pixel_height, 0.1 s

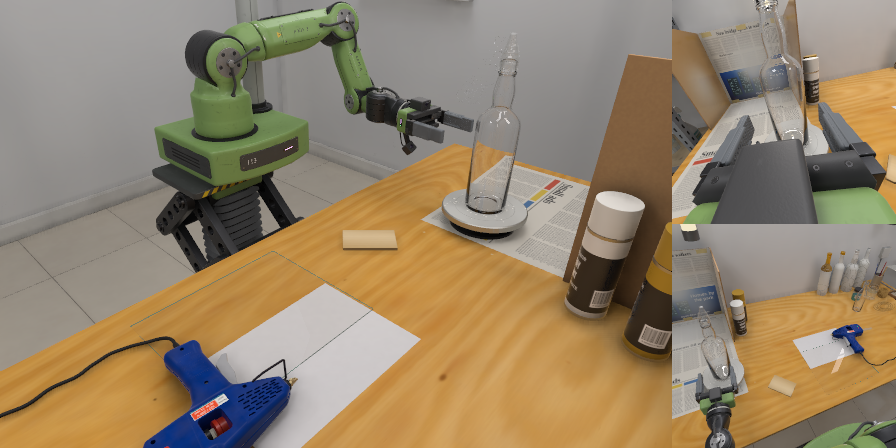R 252 358 1007, 66 0 -75, -75 0 -66, 94. Camera 543, 0 51 86, 100 0 0

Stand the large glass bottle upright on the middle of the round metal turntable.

R445123194500501500500
